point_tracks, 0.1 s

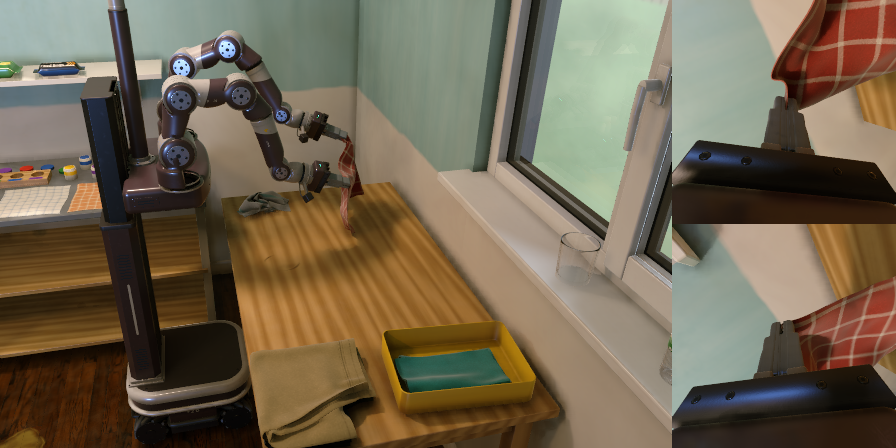R 30 -133 1932, 91 17 37, -39 63 67, 2. L 24 -305 2084, 93 33 18, -32 47 82, 2. Base. Camera 1074, 1 -87 -49
0: (309.7, 174.3, 1.888)
1: (345.8, 179.4, 1.925)
2: (343.1, 184.0, 1.940)
10: (309.6, 122.7, 2.063)
11: (341.0, 136.8, 2.093)
12: (343.1, 133.1, 2.075)
base: (0.000, 0.000, 0.000)

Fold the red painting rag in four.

0: (312.8, 169.5, 1.876)
1: (348.8, 175.9, 1.913)
2: (346.3, 180.6, 1.925)
10: (308.5, 124.7, 2.067)
11: (339.6, 139.0, 2.098)
12: (341.8, 134.8, 2.082)
